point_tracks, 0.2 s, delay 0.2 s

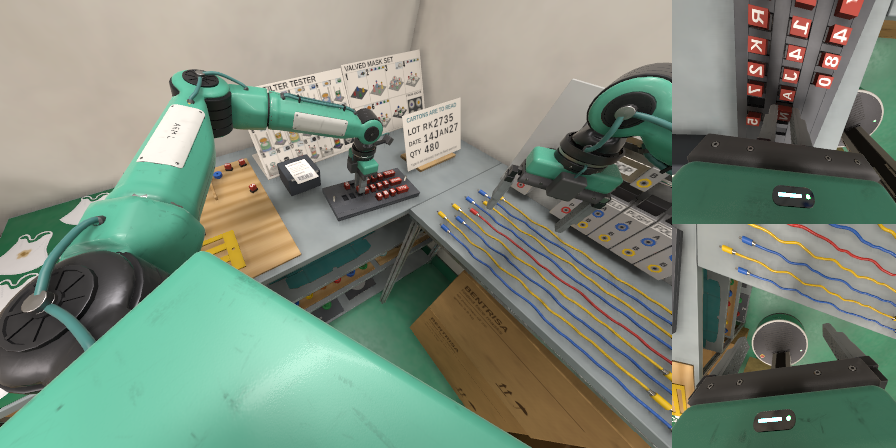R 373 -21 440, 0 63 78, 87 38 -31, 110. L 81 -125 753, 0 63 77, 37 72 -59, 19. Base. Head 29 51. Camera 562, 0 -63 -78
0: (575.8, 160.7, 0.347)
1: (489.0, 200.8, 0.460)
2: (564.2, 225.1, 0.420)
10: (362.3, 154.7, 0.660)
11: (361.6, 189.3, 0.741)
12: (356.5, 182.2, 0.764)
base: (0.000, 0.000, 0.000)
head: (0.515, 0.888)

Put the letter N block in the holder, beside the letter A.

0: (575.8, 160.7, 0.347)
1: (488.9, 200.8, 0.460)
2: (564.1, 225.1, 0.420)
10: (361.9, 157.1, 0.666)
11: (360.0, 189.5, 0.753)
12: (357.5, 185.8, 0.765)
